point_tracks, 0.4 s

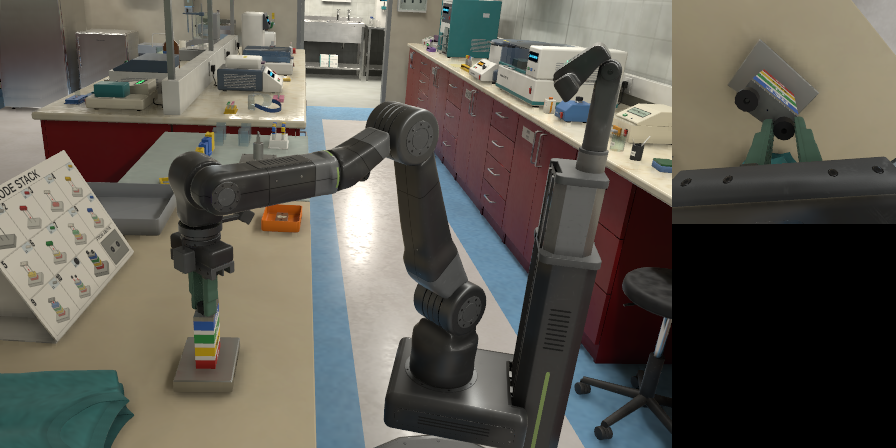R -224 137 1028, -4 93 37, 75 27 -60, 23. Base. Camera 664, 4 -93 -37
0: (200.1, 238.6, 0.984)
1: (195.2, 299.0, 1.042)
2: (210.9, 308.1, 1.015)
base: (0.000, 0.000, 0.000)

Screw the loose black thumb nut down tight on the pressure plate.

0: (200.1, 238.8, 0.985)
1: (192.3, 298.9, 1.043)
2: (213.7, 308.8, 1.015)
